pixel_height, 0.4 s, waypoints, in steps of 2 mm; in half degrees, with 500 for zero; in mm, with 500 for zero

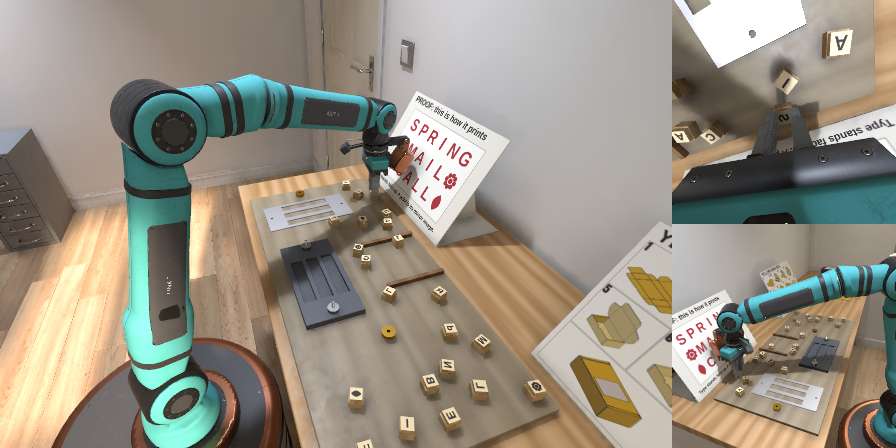R 99 555 942, 0 100 0, -18 0 98, 19. Camera 1419, -1 58 81, 100 2 0

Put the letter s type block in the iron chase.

R372177455500506500494
